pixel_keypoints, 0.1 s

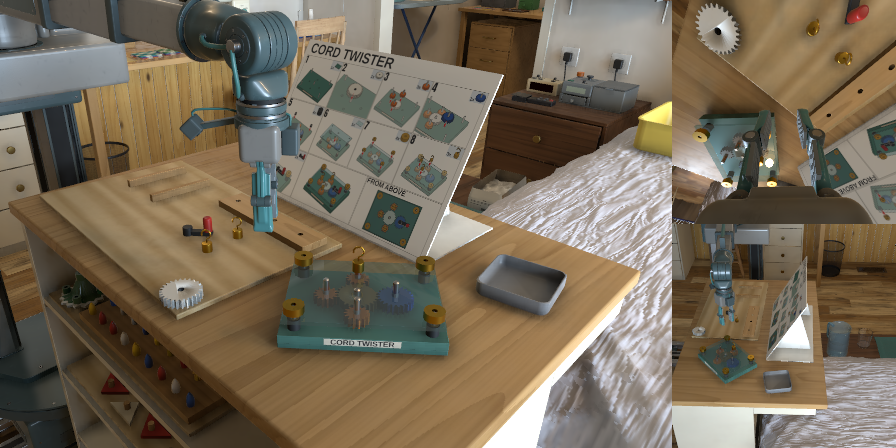R -97 -14 779, -2 90 44, 4 -44 90, 34. Base. Camera 430, 2 -90 -44

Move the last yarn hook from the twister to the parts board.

R471361458470504460473478462 B500500500
